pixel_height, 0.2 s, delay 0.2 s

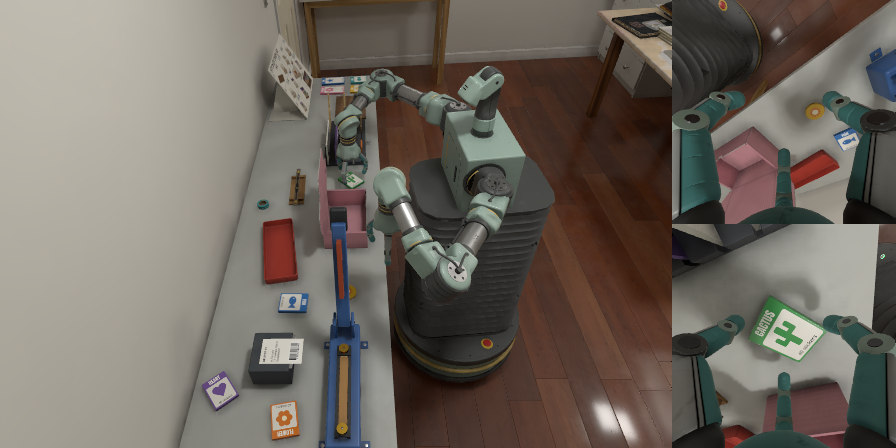R -22 1132 1462, 0 100 0, 64 0 -77, 98, tips 0 -57 147, 49 28 147, -49 28 147. L 88 980 909, 0 100 0, -13 1 -99, 97, tips 0 57 147, 49 -28 146, -49 -28 147. Base. Camera 1175, -5 69 72, 100 7 0

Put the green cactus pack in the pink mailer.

R349177016500499500501t500501500i500501500m500500500 L388245195500500500501t500500500i500500500m500500500
